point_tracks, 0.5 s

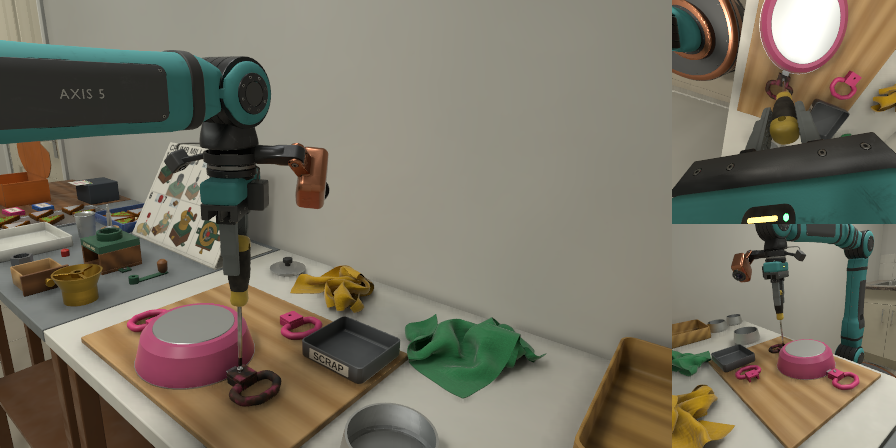R -138 51 632, -2 96 29, 10 -29 95, 31. Camera 440, 2 -96 -29
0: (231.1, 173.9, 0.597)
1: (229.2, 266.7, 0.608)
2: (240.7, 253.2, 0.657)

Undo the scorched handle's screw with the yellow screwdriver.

0: (229.8, 175.5, 0.597)
1: (218.8, 263.2, 0.624)
2: (249.2, 259.5, 0.639)
